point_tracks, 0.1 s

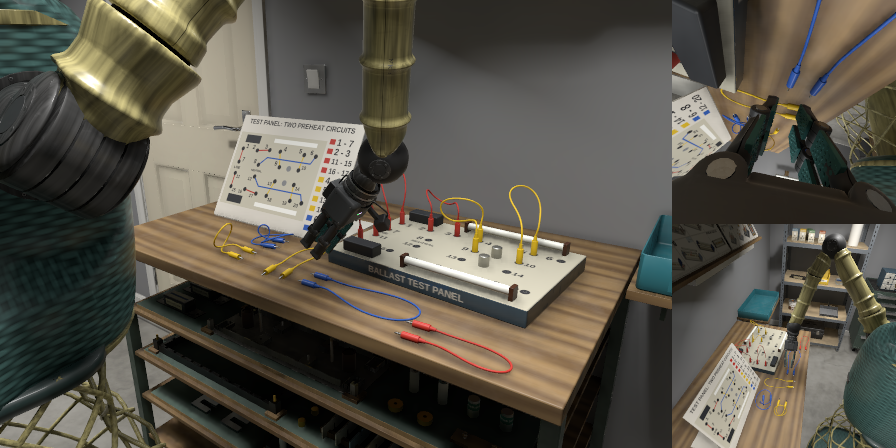R -32 35 1006, -49 64 59, -57 28 -77, 26. Base. Camera 441, -2 -95 -33
0: (349.3, 200.4, 0.935)
1: (325.4, 237.3, 1.024)
2: (311.4, 244.6, 0.988)
base: (0.000, 0.000, 0.000)

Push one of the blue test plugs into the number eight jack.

0: (350.7, 214.2, 0.942)
1: (327.4, 249.5, 1.032)
2: (313.3, 257.2, 0.997)
